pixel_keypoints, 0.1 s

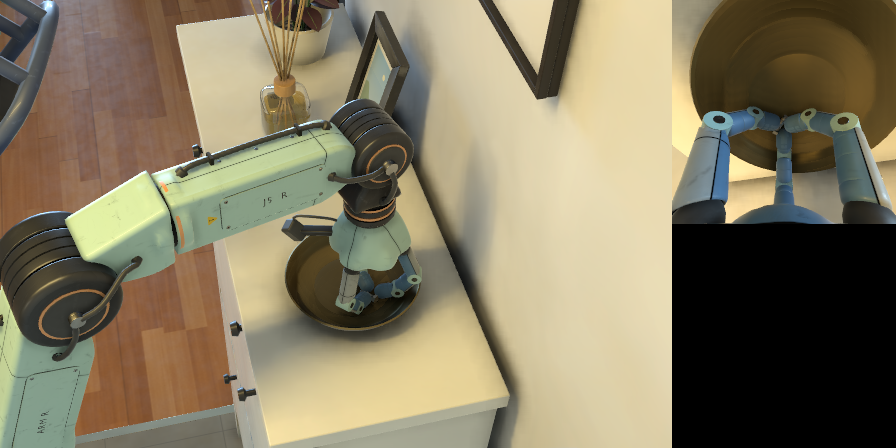R 43 89 1214, 3 70 72, 56 -61 57, 8, tips 0 -13 133, 8 5 132, -11 6 133. Camera 964, 1 -67 -74

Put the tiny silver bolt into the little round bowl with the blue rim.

R533506500528614501538595499t500500500i497498500m500500500
